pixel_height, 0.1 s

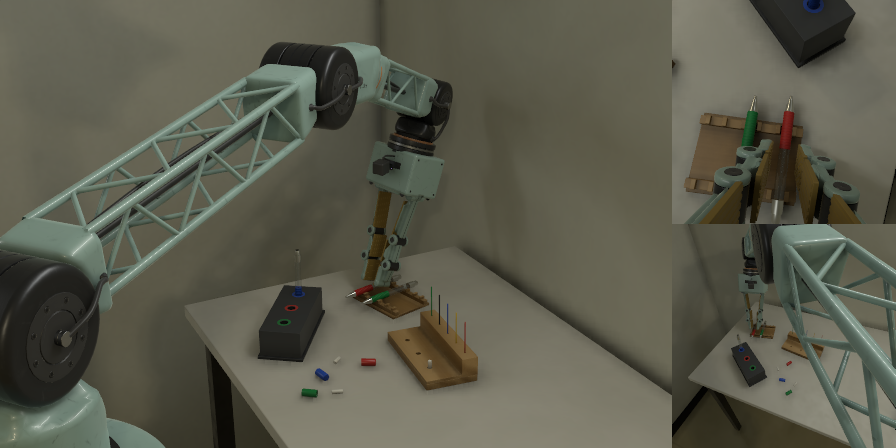R 57 847 1814, -27 94 -21, -62 0 79, 26. Base. Camera 895, -1 38 92, 100 3 0

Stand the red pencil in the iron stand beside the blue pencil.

R377274040500500500500 B500500500
